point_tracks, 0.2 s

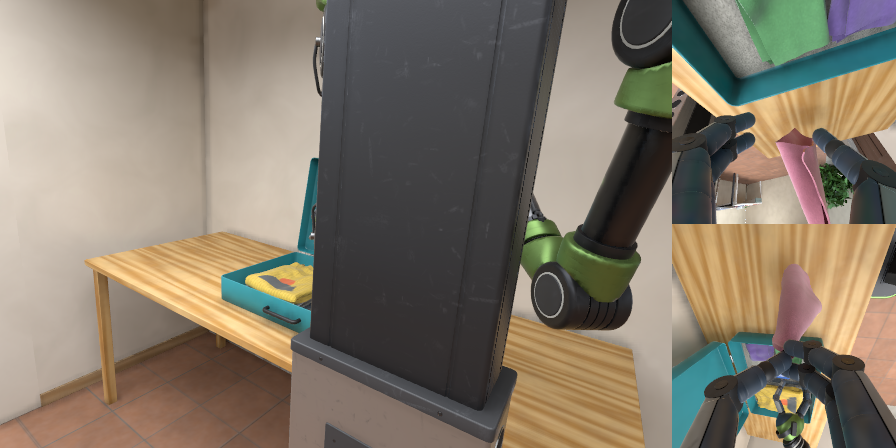R 365 27 972, -13 87 47, -51 35 -79, 0, tips 0 -1 140, 12 8 145, -12 2 143. L 115 154 1177, 39 92 -10, 80 -28 53, 59, tips 0 38 145, 12 -37 147, -12 -37 147. Base. Camera 636, 6 -97 -23
0: (492.9, 190.7, 0.916)
1: (478.6, 232.2, 0.980)
2: (476.9, 235.1, 0.964)
3: (0.000, -0.001, 0.140)
4: (0.012, 0.008, 0.145)
5: (-0.012, 0.002, 0.143)
10: (357.0, 237.1, 1.189)
11: (381.7, 268.4, 1.197)
12: (362.6, 277.3, 1.156)
13: (0.000, 0.038, 0.145)
14: (0.012, -0.037, 0.147)
15: (-0.012, -0.037, 0.147)
base: (0.000, 0.000, 0.000)

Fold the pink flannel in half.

0: (496.6, 190.1, 0.915)
1: (482.0, 232.2, 0.977)
2: (481.4, 235.3, 0.960)
3: (0.000, 0.016, 0.129)
4: (0.012, -0.012, 0.134)
5: (-0.012, -0.012, 0.135)
10: (358.7, 239.1, 1.186)
11: (384.1, 270.0, 1.193)
12: (365.2, 279.3, 1.151)
13: (0.000, 0.038, 0.146)
14: (0.012, -0.038, 0.147)
